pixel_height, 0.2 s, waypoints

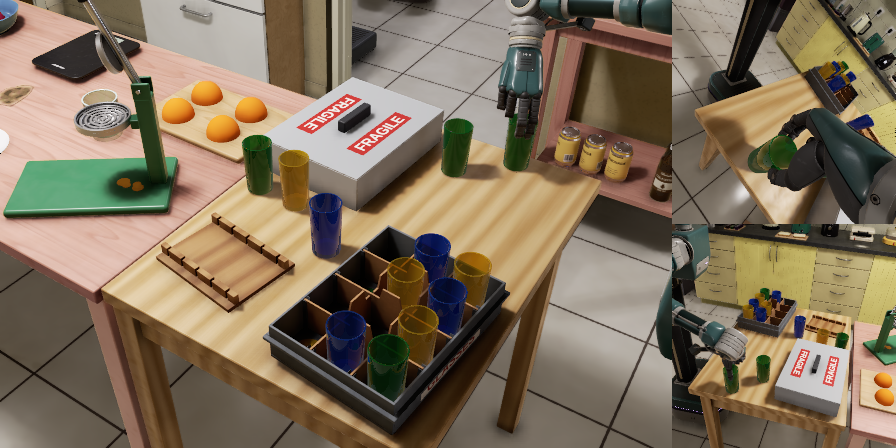R 350 736 1198, 0 100 1, -17 1 -99, 47, tips 15 15 125, 23 76 125, 6 76 126, -10 40 64, -21 39 59. Camera 832, 0 63 77, 100 0 0

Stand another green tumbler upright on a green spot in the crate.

R523118106500500500484t501513498i500493499m500493498r500500497l501500498
